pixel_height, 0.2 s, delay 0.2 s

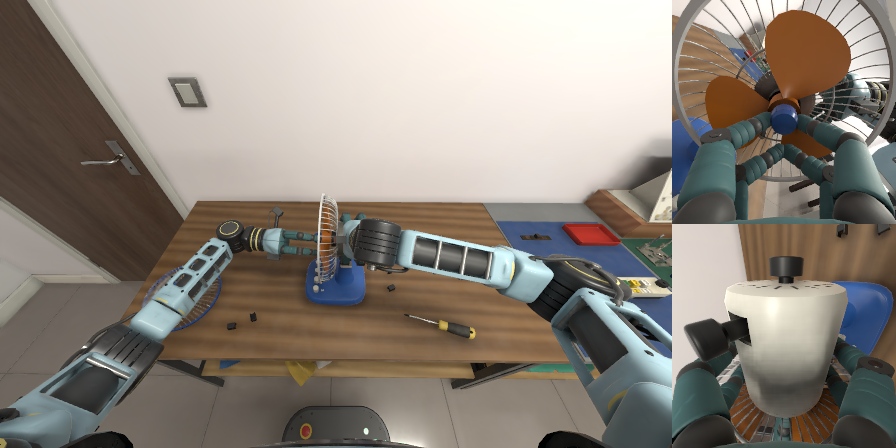R 36 447 365, -14 75 65, -2 65 -76, 81, tips 19 -47 131, 19 50 131, -19 50 132, -19 -48 132. L -49 462 354, 99 5 -9, -1 -81 -59, 18, tips 16 17 129, 19 -17 130, -19 -4 126, -19 5 125. Base. Head 0 47. Camera 680, 0 73 68, 100 0 0

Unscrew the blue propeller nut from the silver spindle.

R349238233500499499485t500543491i499434477m499436479r499563477 L315240237373501502485t502466479i499546461m500533470r500467470 B500500500
